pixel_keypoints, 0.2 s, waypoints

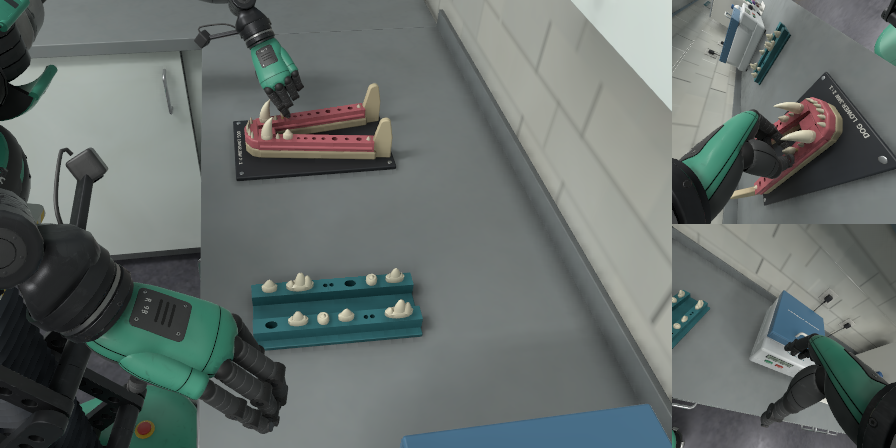R -113 139 530, -3 70 71, 100 5 -1, 96, tips 15 -12 123, 21 106 124, 4 106 125, -13 107 122, -28 104 102. L -104 -234 1253, 31 60 74, -28 -68 68, 0, tips 15 -36 125, 16 -58 125, 7 -44 66, -10 -41 60, -21 -40 54. Camera 800, 3 -70 -71

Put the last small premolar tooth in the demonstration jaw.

R349610500303733500436743500 L425263503447328503450336503t501493498i501507498m500500500r500500500l500500500
